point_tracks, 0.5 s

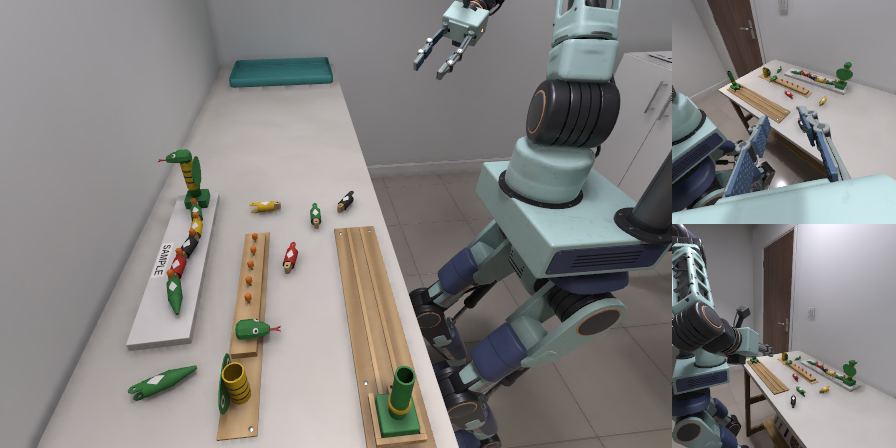R 229 -381 868, -60 77 -21, -78 -50 37, 52. Base. Camera 589, -1 -77 -63
0: (456.6, 31.2, 0.894)
1: (443.8, 69.5, 0.855)
2: (417.5, 59.3, 0.881)
base: (0.000, 0.000, 0.000)

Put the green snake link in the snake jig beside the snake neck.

0: (434.4, 29.0, 0.884)
1: (437.0, 73.4, 0.853)
2: (407.3, 66.6, 0.863)
